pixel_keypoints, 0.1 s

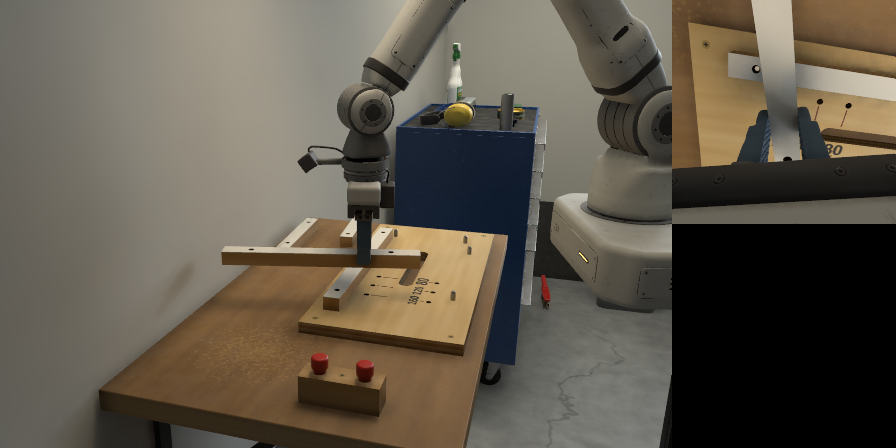R 44 46 1017, 1 95 30, 7 -30 95, 25. Base. Camera 439, 0 -95 -30

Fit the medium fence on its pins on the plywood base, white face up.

R538429500535546505539535495 B500500500
